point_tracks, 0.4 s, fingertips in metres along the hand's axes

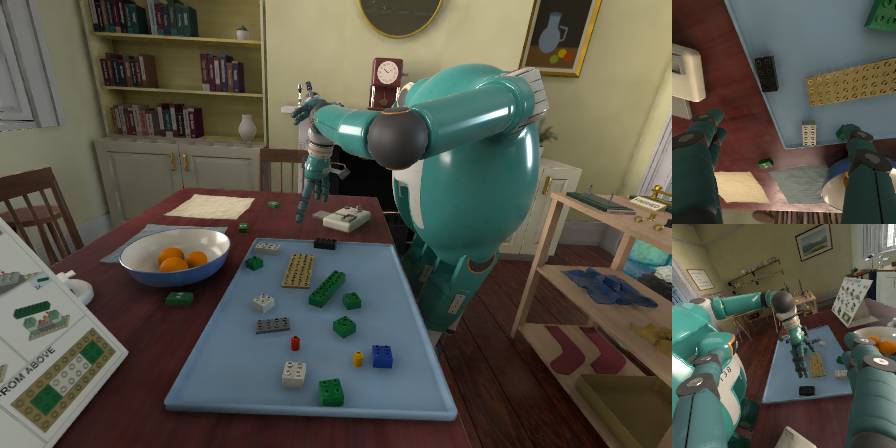R -58 -350 1015, 13 47 -87, -97 25 0, 126, tips 0 -75 146, 12 74 147, -12 74 147. L -66 -48 872, -18 84 51, -34 43 -84, 126, tips 0 75 145, 12 -74 147, -12 -74 147. Base. Camera 427, 5 -93 -37
0: (313.9, 105.9, 1.120)
1: (339.1, 105.9, 1.015)
2: (294.2, 117.7, 1.015)
3 thumb: (0.000, -0.075, 0.146)
4 index: (0.012, 0.074, 0.147)
5 middle: (-0.012, 0.074, 0.147)
10: (317.2, 163.6, 0.811)
11: (299.0, 216.3, 0.811)
12: (320.7, 195.3, 0.933)
13 thumb: (0.000, 0.075, 0.145)
14 index: (0.012, -0.074, 0.147)
15 middle: (-0.012, -0.074, 0.147)
base: (0.000, 0.000, 0.000)

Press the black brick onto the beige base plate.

0: (314.0, 105.7, 1.119)
1: (339.1, 105.7, 1.015)
2: (294.2, 117.5, 1.015)
10: (322.6, 170.8, 0.856)
11: (311.8, 222.4, 0.843)
12: (325.7, 202.9, 0.972)
